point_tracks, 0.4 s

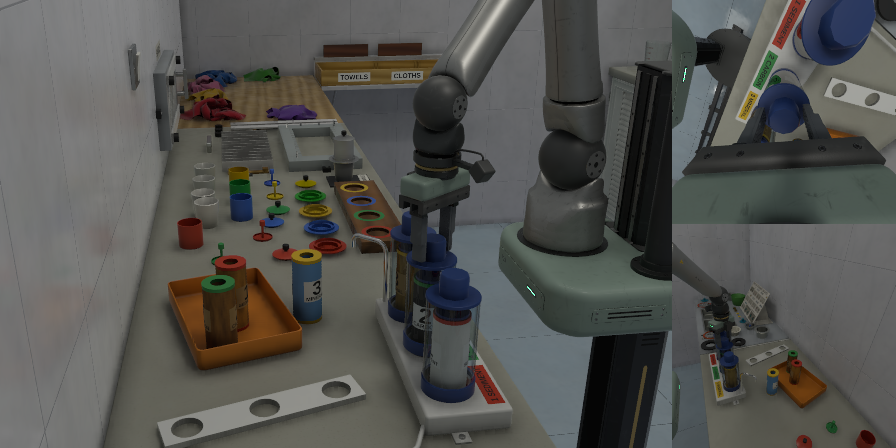R 148 36 1124, 0 93 37, -72 26 -64, 52. Base. Camera 660, 0 -93 -37
0: (435.3, 171.6, 1.080)
1: (446.0, 240.0, 1.148)
2: (416.1, 253.0, 1.101)
base: (0.000, 0.000, 0.000)

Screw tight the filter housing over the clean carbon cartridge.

0: (435.2, 171.6, 1.080)
1: (435.2, 237.6, 1.156)
2: (427.2, 255.6, 1.092)
